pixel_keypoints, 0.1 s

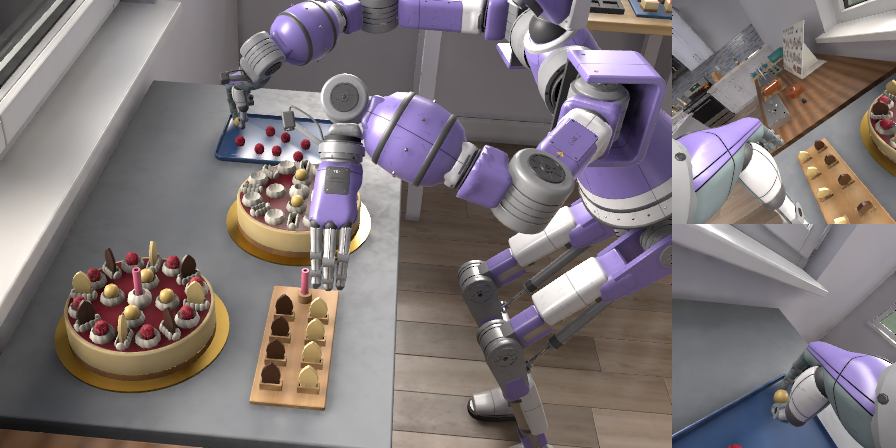R -211 -228 1877, -4 81 59, -44 -55 71, 10, tips 16 30 124, 16 65 125, 6 44 74, -10 40 66. L -17 44 1247, -4 81 59, 8 -59 81, 96, tips 15 12 123, 21 -106 124, 4 -106 125, -13 -107 122. Base. Camera 1756, 4 -81 -59

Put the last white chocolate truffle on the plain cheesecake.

R401266500405345501401338498t500503500i500497500m500500500r500500500
